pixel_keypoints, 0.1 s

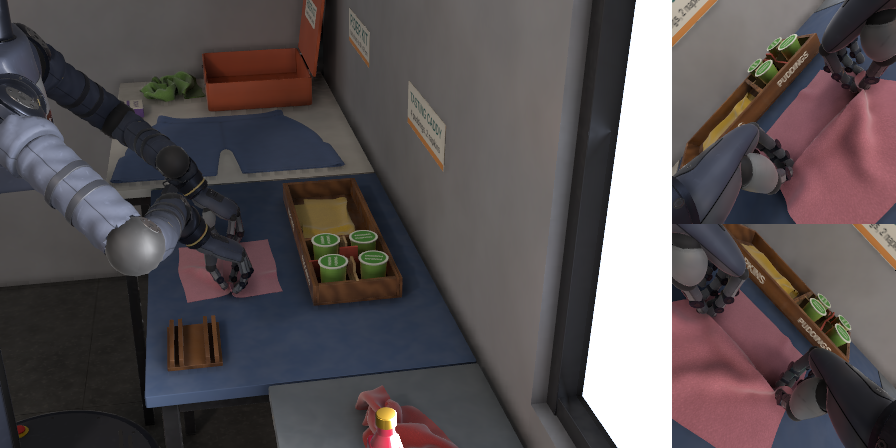R -228 126 1889, 1 90 44, 92 -18 36, 3, tips 15 42 122, 20 55 126, 4 66 124, -13 58 121, -28 60 109. L -255 49 2046, 1 90 44, -99 -4 11, 0, tips 14 -42 123, 21 -52 125, 4 -57 125, -13 -50 122, -28 -52 110. Base. Camera 960, -1 -90 -44

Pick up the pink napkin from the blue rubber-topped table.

R387512500387590500395587499t502512495i500487495m500498500r500498500l500498500 L384460500383532500392532500t501497501i500505499m500505500r500504500l501502500 B500500500
